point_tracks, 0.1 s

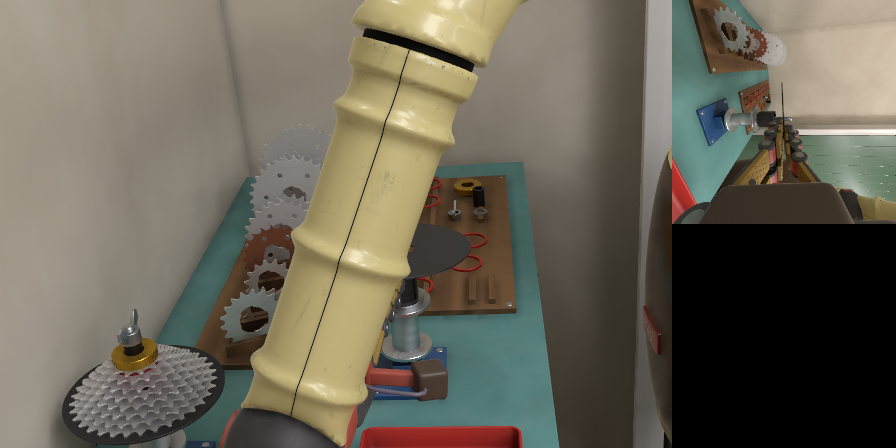R 39 55 857, 27 -36 89, -10 -93 -35, 1. Base. Camera 577, -12 -90 -43
0: (343.4, 342.1, 0.750)
1: (377.7, 291.3, 0.861)
2: (376.0, 271.2, 0.854)
base: (0.000, 0.000, 0.000)

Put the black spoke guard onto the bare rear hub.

0: (344.0, 344.3, 0.753)
1: (378.4, 294.0, 0.864)
2: (376.7, 274.4, 0.857)
